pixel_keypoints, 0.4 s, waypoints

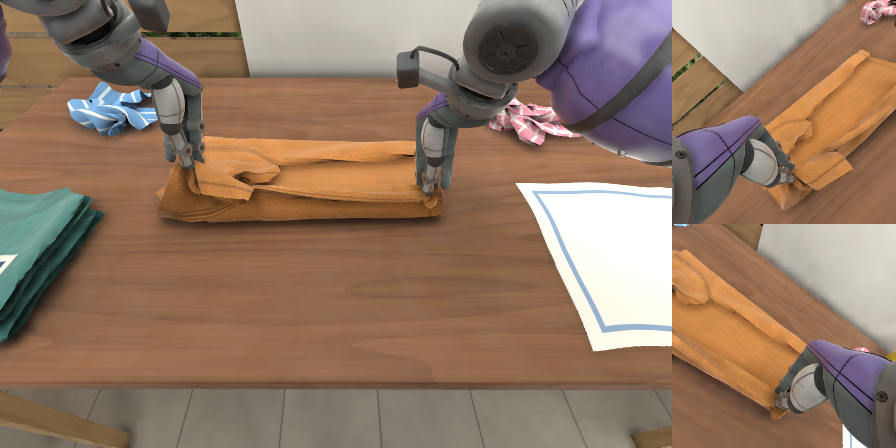R 124 -58 437, 0 81 58, 0 -58 81, 0, tips 14 39 125, 19 51 126, 3 50 126, -13 47 122. L -185 -87 400, -3 81 59, -13 58 -81, 0, tips 14 -39 126, 22 -50 126, 4 -51 126, -13 -47 122. Base. Head 0 49. Camera 349, 0 -66 -75

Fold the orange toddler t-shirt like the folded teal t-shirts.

R604295513589437508585427508t503517494i500487495m501495498r500500500 L331230520352395508361385517t502480493i498511496m500505497r500499500 B500500500
